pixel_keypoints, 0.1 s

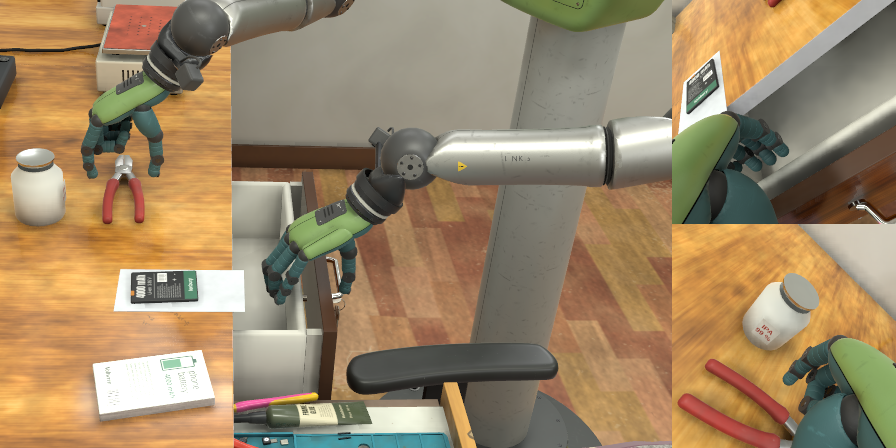R -288 -75 1310, -7 85 52, -98 3 -19, 44, tips 15 6 124, 15 87 125, 6 43 74, -10 40 67, -21 39 60. L -31 78 1251, -8 84 53, 99 0 14, 70, tips 15 -4 125, 21 -89 125, 4 -89 125, -12 -90 122, -28 -92 108. Camera 1515, 8 -85 -52

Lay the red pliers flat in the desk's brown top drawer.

R285309506313429505262431505t500500500i500501500m500500500r500500500l500500500 L493484507521600507450600506t500500500i500500500r500500500l500499500
